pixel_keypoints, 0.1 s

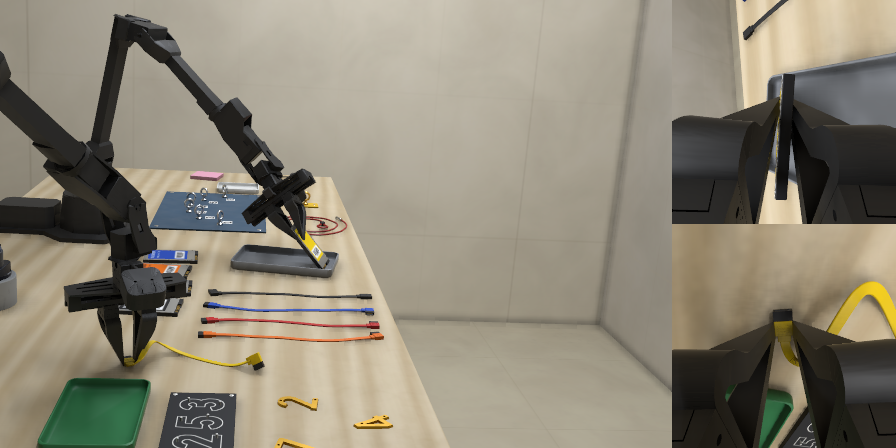R -272 174 1139, -2 97 24, 89 -9 44, 13. L -67 23 1614, 47 81 -36, -79 56 23, 6. Camera 468, 6 -97 -23

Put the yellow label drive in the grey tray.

R290566500275700497312691503 L435443500450533503476505498
